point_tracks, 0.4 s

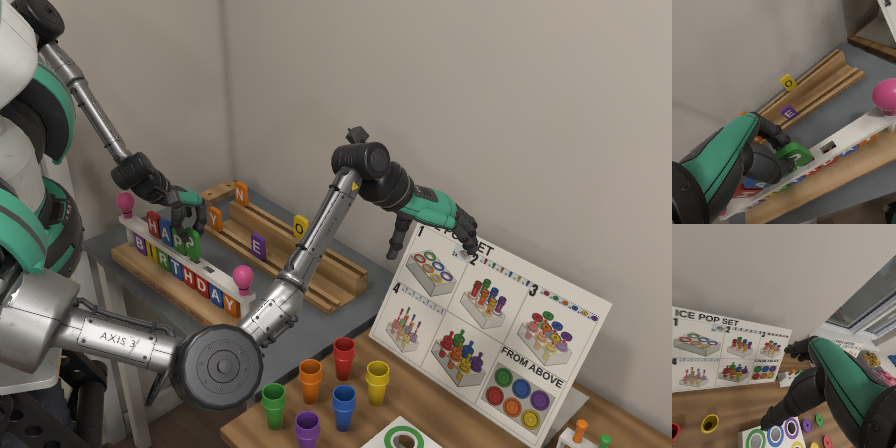R 145 34 1046, 7 76 65, 97 -19 12, 96, tips 15 -12 123, 21 106 124, 4 106 125, -13 107 122, -28 104 102. L -316 23 1452, -3 82 56, -67 40 -62, 7, tips 15 -34 124, 24 -56 125, 6 -56 125, -10 -43 56, -22 -42 51. Base. Camera 993, 2 -84 -54
0: (429.2, 183.8, 0.968)
1: (391.9, 252.0, 1.039)
2: (462.7, 237.4, 1.053)
3: (0.015, -0.012, 0.123)
4: (0.021, 0.106, 0.124)
5: (0.004, 0.106, 0.125)
6: (-0.013, 0.107, 0.122)
7: (-0.028, 0.104, 0.102)
10: (184.2, 186.4, 1.384)
11: (184.5, 236.2, 1.443)
12: (194.6, 231.0, 1.460)
13: (0.015, -0.034, 0.124)
14: (0.024, -0.056, 0.125)
15: (0.006, -0.056, 0.125)
16: (-0.010, -0.043, 0.056)
17: (-0.022, -0.042, 0.051)
base: (0.000, 0.000, 0.000)

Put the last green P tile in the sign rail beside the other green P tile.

0: (429.3, 183.9, 0.968)
1: (392.0, 252.0, 1.039)
2: (462.8, 237.5, 1.053)
10: (184.9, 189.3, 1.389)
11: (186.5, 238.1, 1.450)
12: (193.9, 234.3, 1.463)
13: (0.017, -0.049, 0.119)
14: (0.022, -0.049, 0.122)
15: (0.006, -0.049, 0.122)
17: (-0.021, -0.042, 0.051)
